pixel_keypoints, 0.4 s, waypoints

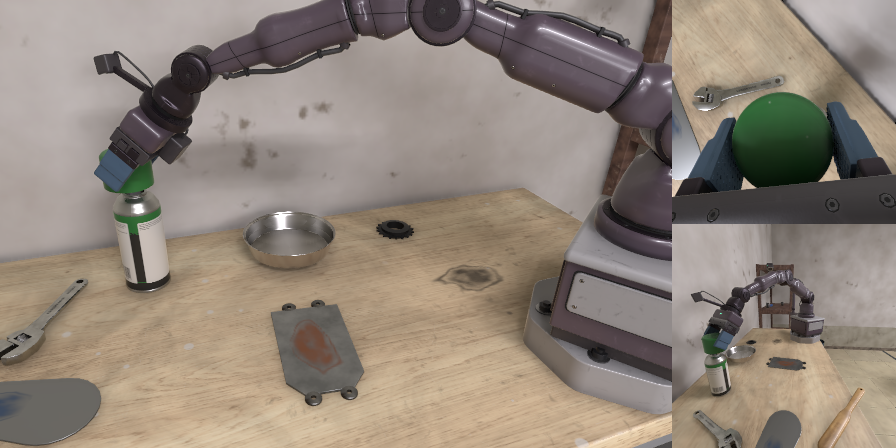R -292 -81 738, -65 61 45, 18 -45 88, 67. Camera 478, 3 -89 -46

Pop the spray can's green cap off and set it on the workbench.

R327356388261475395297435400
